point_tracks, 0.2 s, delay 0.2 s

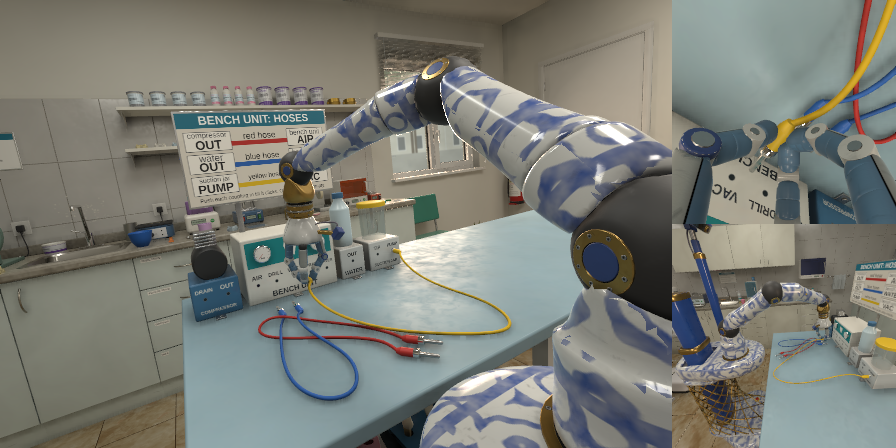R -69 125 723, 6 96 26, -82 20 -53, 5, tips 0 -14 144, 5 8 143, -4 7 143. Base. Camera 299, -12 -98 -16
0: (300.9, 227.1, 0.692)
1: (310.3, 274.9, 0.730)
2: (300.8, 278.0, 0.717)
3: (0.000, -0.014, 0.144)
4: (0.005, 0.008, 0.143)
5: (-0.004, 0.007, 0.143)
base: (0.000, 0.000, 0.000)

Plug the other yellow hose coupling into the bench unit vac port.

0: (297.1, 233.7, 0.720)
1: (313.0, 277.2, 0.768)
2: (290.1, 284.4, 0.738)
3: (0.000, 0.021, 0.119)
4: (-0.028, -0.016, 0.104)
5: (0.029, -0.017, 0.104)
